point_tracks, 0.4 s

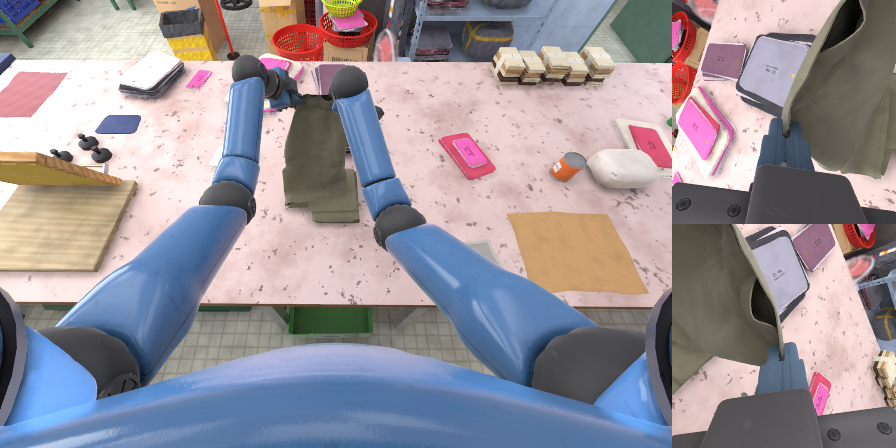R 27 -353 794, 0 -28 96, 35 -90 -26, 3. L -118 -376 828, 34 -17 92, 17 98 12, 5. Base. Head 0 60. Camera 990, 0 -50 -87
0: (346.3, 93.3, 0.679)
1: (343.0, 104.6, 0.797)
2: (345.9, 96.5, 0.791)
10: (273.7, 86.4, 0.717)
11: (296.4, 102.2, 0.830)
12: (294.8, 93.6, 0.827)
base: (0.000, 0.000, 0.000)
head: (0.000, 1.050)

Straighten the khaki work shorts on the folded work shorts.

0: (343.9, 82.5, 0.655)
1: (340.8, 99.2, 0.775)
2: (343.2, 92.0, 0.771)
10: (268.9, 80.8, 0.696)
11: (292.6, 99.7, 0.808)
12: (291.3, 92.8, 0.807)
head: (-0.002, 1.050)
